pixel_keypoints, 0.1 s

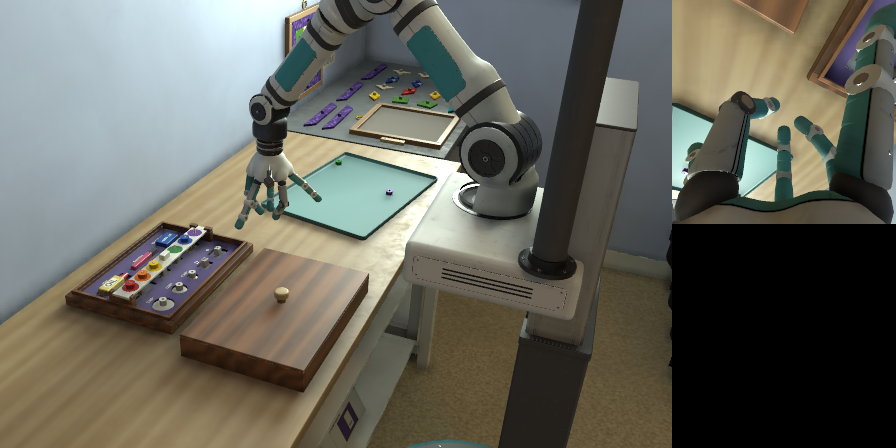R -154 -32 1656, -4 88 47, -64 -39 66, 28, tips 0 -22 147, 109 -36 133, 13 18 147, -13 18 147, -112 -37 129. Base. Camera 866, 4 -88 -48

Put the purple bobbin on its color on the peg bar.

R454401527461476524448462528i504499496m500500500r500500500l500500500 B500500500
